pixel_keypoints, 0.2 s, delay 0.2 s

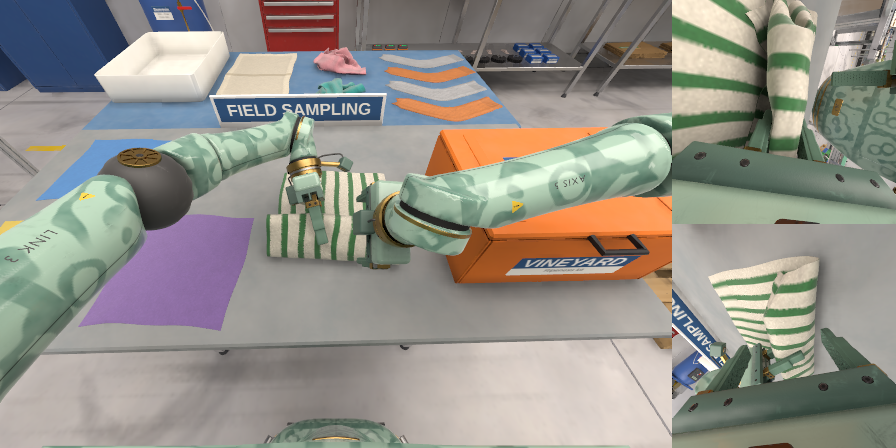R 49 9 465, -24 10 97, 0 99 -10, 98. L -27 26 529, 25 97 3, 1 3 -100, 30. Base. Head 0 52. Camera 471, 0 -62 -78

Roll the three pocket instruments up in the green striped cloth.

R556497502525457500526557503 L471433517485519504486519493
